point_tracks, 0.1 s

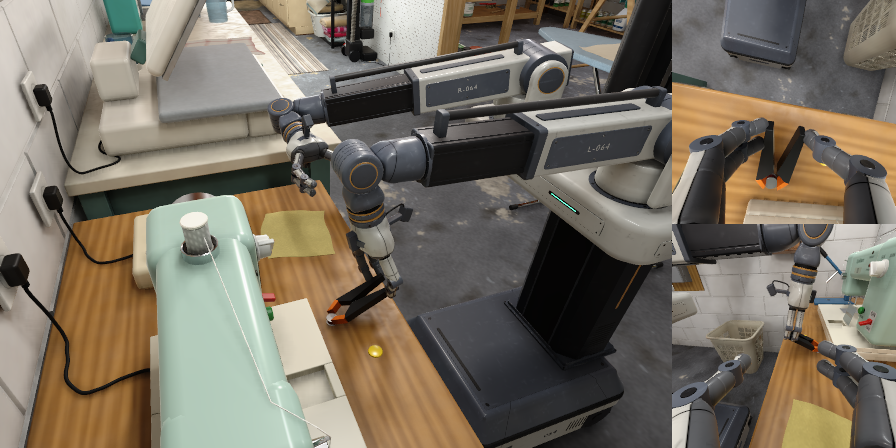R -12 -89 917, 47 69 -55, -87 27 -40, 72, tips 0 -45 146, 12 45 146, -12 44 147. L 83 103 798, 21 77 60, 45 46 -76, 38, tips 0 29 145, 12 -25 146, -12 -28 146. Camera 1412, 1 -80 -60
0: (304.5, 146.0, 0.984)
1: (348.4, 175.1, 0.936)
2: (309.5, 185.3, 0.899)
3: (0.000, -0.045, 0.146)
4: (0.012, 0.045, 0.146)
5: (-0.012, 0.044, 0.147)
10: (369.6, 229.4, 0.727)
11: (389.5, 289.5, 0.776)
12: (372.4, 271.4, 0.821)
13: (0.000, 0.029, 0.145)
14: (0.012, -0.025, 0.146)
15: (-0.012, -0.028, 0.146)

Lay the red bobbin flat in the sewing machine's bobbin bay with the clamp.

0: (304.5, 146.0, 0.984)
1: (348.5, 175.0, 0.936)
2: (309.5, 185.3, 0.899)
5: (-0.012, 0.044, 0.146)
10: (362.1, 231.6, 0.721)
11: (380.2, 289.7, 0.776)
12: (367.7, 276.0, 0.809)
13: (0.000, 0.005, 0.136)
14: (0.012, -0.010, 0.142)
15: (-0.012, -0.006, 0.139)
